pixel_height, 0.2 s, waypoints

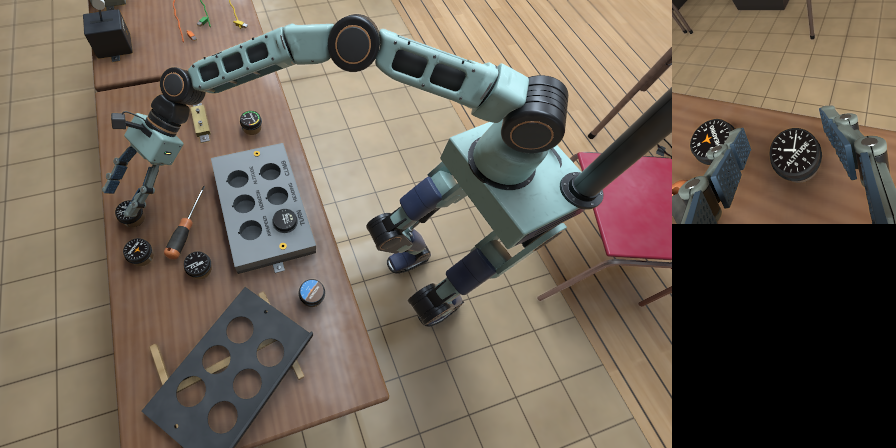R -423 783 457, -55 63 -56, -71 0 70, 70. Base. Camera 874, 5 89 46, 100 -6 0

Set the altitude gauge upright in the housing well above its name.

R123198080 B501499500
